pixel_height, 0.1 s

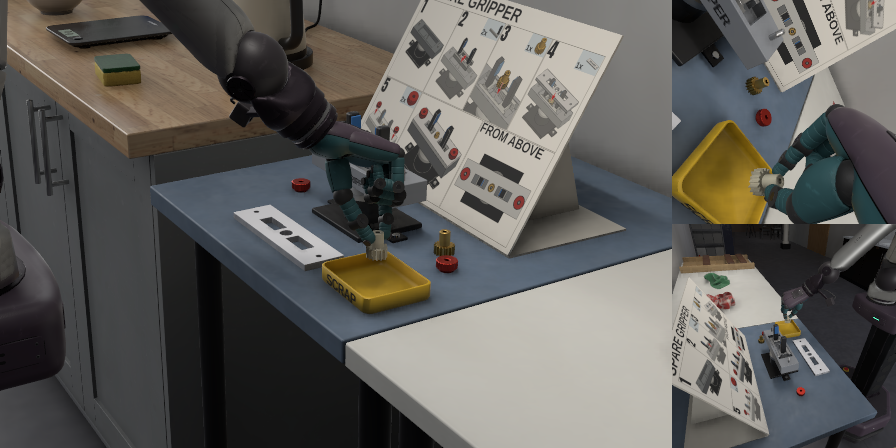R 52 501 1176, 25 92 -31, 83 -4 56, 3, tips 15 32 125, 16 55 126, 7 45 63, -10 43 57, -22 42 51. Base. Camera 577, 0 39 92, 100 -1 0

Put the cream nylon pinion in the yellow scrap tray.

R377233069501500500497t501509497i501491497m500500501r500500500l500500500 B500500500
